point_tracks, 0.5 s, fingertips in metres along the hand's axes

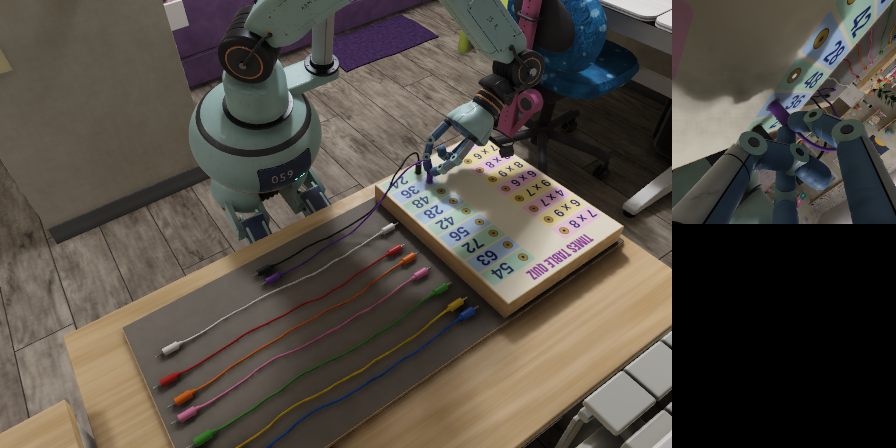R 200 -111 1064, -61 77 18, -53 -23 -82, 18, tips 0 29 102, 8 8 145, -8 7 146. Base. Camera 780, -7 -69 -72
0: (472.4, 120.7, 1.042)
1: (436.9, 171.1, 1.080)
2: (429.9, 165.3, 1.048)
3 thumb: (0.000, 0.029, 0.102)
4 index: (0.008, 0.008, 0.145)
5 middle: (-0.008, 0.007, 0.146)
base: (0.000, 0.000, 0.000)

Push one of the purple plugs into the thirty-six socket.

0: (471.8, 118.2, 1.035)
1: (435.3, 168.4, 1.069)
2: (430.0, 164.1, 1.046)
4 index: (-0.004, 0.002, 0.138)
5 middle: (0.003, 0.000, 0.139)
